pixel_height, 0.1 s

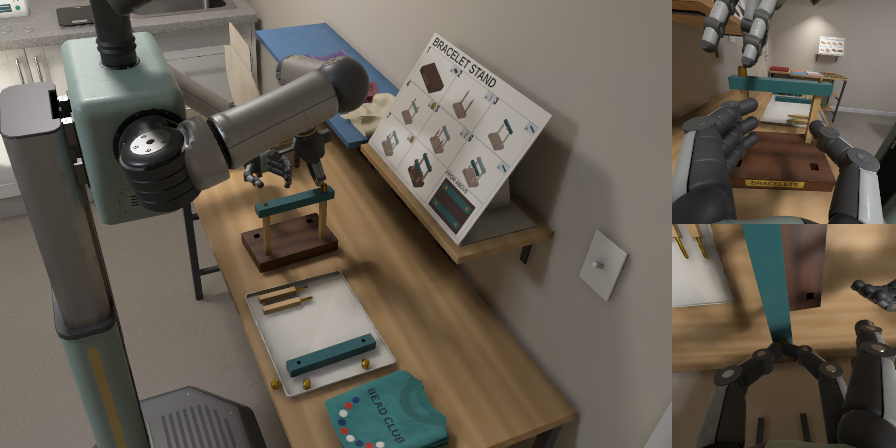R -18 881 1316, 19 97 14, -40 -5 91, 0, tips 0 -10 143, 23 84 143, 0 5 146, -23 88 140. L -138 950 1406, 45 0 -89, -89 0 -45, 59, tips 0 39 145, 23 -38 147, 0 -38 147, -23 -37 147. Base. Camera 1113, 2 61 79, 100 -3 0

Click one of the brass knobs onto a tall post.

R316177234t500501499i500503498m500498499r500498501 L272179163500500500501t500500500i500500500m500500500r500500500 B500500500
